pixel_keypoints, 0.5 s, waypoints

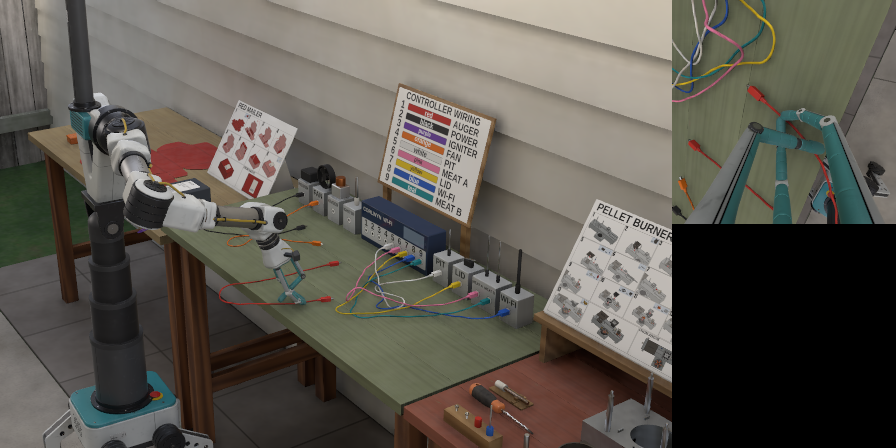R -90 209 2837, 41 78 48, -86 51 -9, 29, tips 0 53 154, 0 1 200, -9 -1 199. Base. Camera 1330, 0 -92 -40

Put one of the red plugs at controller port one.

R447564500478602501454624500i526518505m488517501 B500500500
